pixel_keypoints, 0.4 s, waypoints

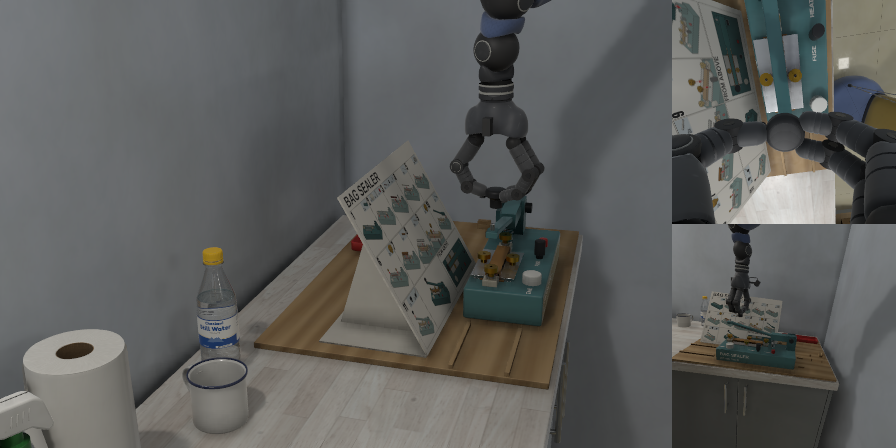R 287 -48 1475, 6 95 31, 86 11 -50, 28, tips 0 -27 159, 15 24 160, -15 23 160. Base. Camera 657, -3 -95 -32

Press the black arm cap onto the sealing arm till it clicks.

R655378475646476472663478477t500509496i500492497m500494498 B500500500
